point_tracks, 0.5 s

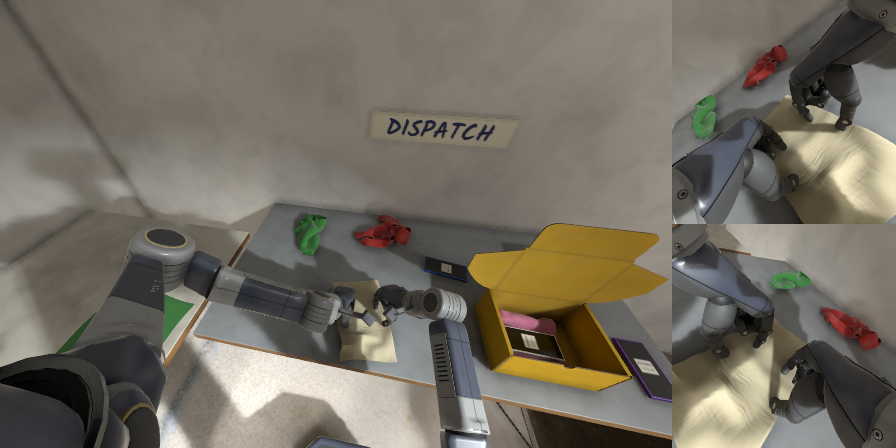R 130 263 706, -21 78 59, -34 -63 70, 24, tips 15 20 124, 15 74 125, 7 43 74, -10 41 66, -21 39 59. L 39 265 704, 15 77 62, -30 64 -71, 25, tips 15 -19 124, 15 -74 126, 7 -44 74, -10 -40 66, -21 -39 60. Base. Head 10 42. Camera 685, 0 -74 -67
0: (394.1, 287.6, 0.635)
1: (383.0, 319.8, 0.691)
2: (376.1, 306.6, 0.721)
3: (0.015, 0.020, 0.124)
4: (0.015, 0.074, 0.125)
5: (0.007, 0.043, 0.074)
6: (-0.010, 0.041, 0.066)
7: (-0.021, 0.039, 0.059)
10: (343.0, 289.8, 0.629)
11: (346.2, 321.4, 0.688)
12: (350.2, 307.5, 0.719)
13: (0.015, -0.019, 0.124)
14: (0.015, -0.074, 0.126)
15: (0.007, -0.044, 0.074)
16: (-0.010, -0.040, 0.066)
17: (-0.021, -0.039, 0.060)
base: (0.000, 0.000, 0.000)
head: (0.175, 0.735)

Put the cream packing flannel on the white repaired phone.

0: (393.8, 288.6, 0.638)
1: (382.2, 319.5, 0.696)
2: (376.3, 308.2, 0.722)
3: (0.015, 0.024, 0.124)
4: (0.015, 0.069, 0.125)
10: (342.8, 290.7, 0.631)
11: (346.8, 319.4, 0.696)
12: (349.3, 310.7, 0.716)
13: (0.015, -0.023, 0.125)
14: (0.015, -0.069, 0.125)
17: (-0.021, -0.040, 0.059)
